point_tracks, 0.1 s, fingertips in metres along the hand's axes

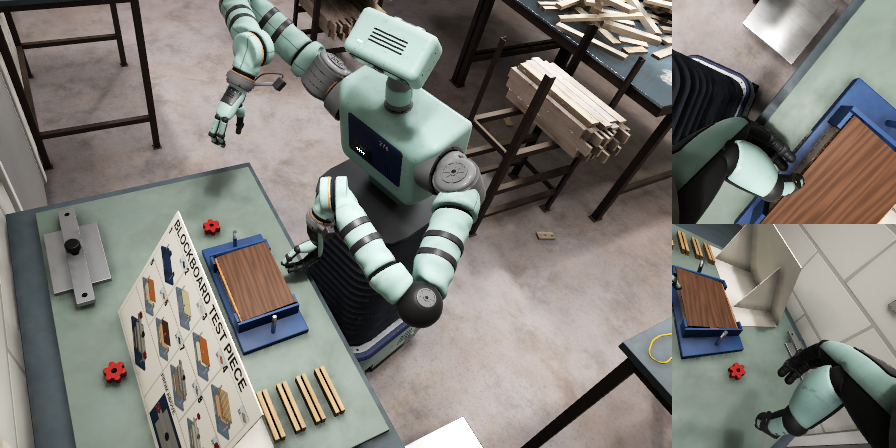R -246 -203 1190, -13 66 74, -54 57 -61, 46, tips 12 10 104, 18 68 105, 4 68 105. L -107 92 1164, -83 55 5, -38 -50 -78, 14, tips 13 -26 104, 18 -53 106, 4 -52 105. Base. Camera 1830, 14 -66 -74
0: (227.8, 91.2, 1.101)
1: (238.3, 128.7, 1.210)
2: (219.2, 142.1, 1.170)
3 thumb: (0.012, 0.010, 0.104)
4 index: (0.018, 0.068, 0.105)
5 middle: (0.004, 0.068, 0.105)
10: (331.7, 234.4, 1.158)
11: (284.3, 260.5, 1.151)
12: (291.1, 267.0, 1.177)
13 thumb: (0.013, -0.026, 0.104)
14 index: (0.018, -0.053, 0.106)
15 middle: (0.004, -0.052, 0.105)
base: (0.000, 0.000, 0.000)

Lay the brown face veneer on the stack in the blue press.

0: (227.8, 91.1, 1.101)
1: (238.4, 128.6, 1.210)
2: (219.2, 142.0, 1.170)
10: (329.2, 235.3, 1.155)
11: (281.6, 261.4, 1.148)
12: (288.5, 268.0, 1.174)
15 middle: (0.004, -0.053, 0.105)
